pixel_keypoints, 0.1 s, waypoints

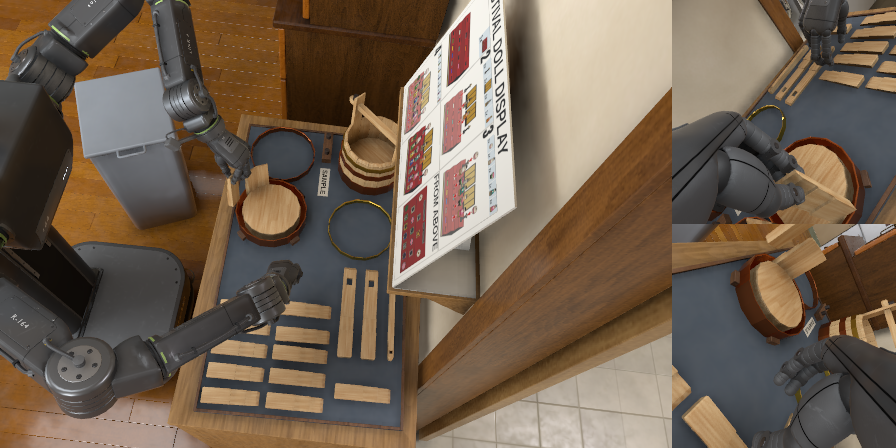R -104 136 1121, 23 48 85, -1 -87 50, 42, tips 13 12 105, 20 67 106, 5 66 105, -8 34 56, -18 33 50. L -225 -104 1155, -12 49 86, -91 -40 10, 2, tips 13 -31 105, 21 -45 106, 5 -47 105, -9 -35 47, -18 -35 43. Base. Camera 1183, 6 -46 -89

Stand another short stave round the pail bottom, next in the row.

R451586546460637545463594545t500500500i500500500m500500500r500500500l501500499 L397371529399417529405421528t502486495i497507497m499506497r501501501l501501501 B500500500
